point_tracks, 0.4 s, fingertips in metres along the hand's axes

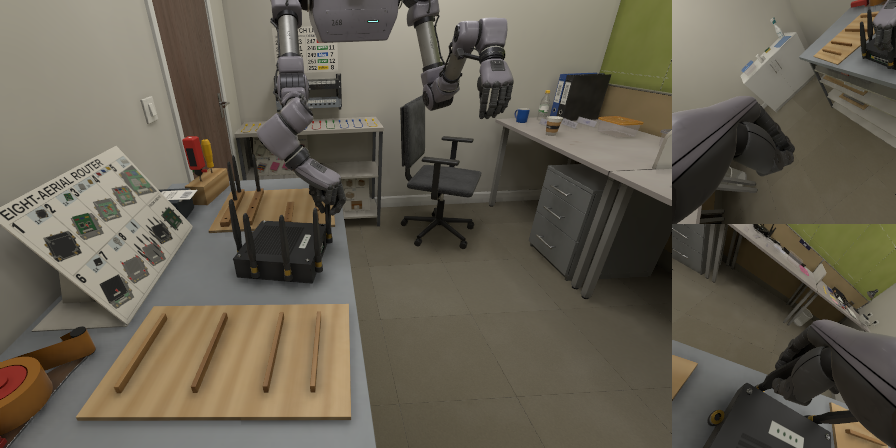R -20 -40 899, 7 88 47, 98 2 -18, 11, tips 15 33 123, 22 60 125, 5 60 125, -12 42 57, -28 40 52. L 407 -304 964, 3 89 46, 11 -46 88, 0, tips 14 -39 124, 21 -48 125, 5 -49 125, -11 -51 122, -29 -52 109. Base. Camera 1366, -3 -88 -47
0: (323.3, 162.7, 0.843)
1: (321.1, 207.5, 0.902)
2: (333.1, 207.6, 0.897)
3 thumb: (0.015, 0.033, 0.123)
4 index: (0.022, 0.060, 0.125)
5 middle: (0.005, 0.060, 0.125)
6 ring: (-0.012, 0.042, 0.057)
7 little: (-0.028, 0.040, 0.052)
10: (490.4, 65.0, 0.908)
11: (481.9, 112.1, 0.972)
12: (483.8, 113.4, 0.955)
13 thumb: (0.014, -0.039, 0.124)
14 index: (0.021, -0.048, 0.125)
15 middle: (0.005, -0.049, 0.125)
16 ring: (-0.011, -0.051, 0.122)
17 little: (-0.029, -0.052, 0.109)
base: (0.000, 0.000, 0.000)

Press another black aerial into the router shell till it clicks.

0: (323.3, 160.2, 0.839)
1: (319.2, 205.3, 0.900)
2: (335.0, 205.5, 0.892)
3 thumb: (0.015, 0.028, 0.124)
4 index: (0.022, 0.065, 0.125)
5 middle: (0.005, 0.064, 0.125)
6 ring: (-0.011, 0.040, 0.065)
7 little: (-0.027, 0.038, 0.059)
10: (490.4, 65.1, 0.908)
11: (481.9, 112.1, 0.972)
12: (483.8, 113.5, 0.955)
13 thumb: (0.015, -0.042, 0.123)
14 index: (0.020, -0.051, 0.125)
15 middle: (0.005, -0.049, 0.124)
16 ring: (-0.012, -0.051, 0.122)
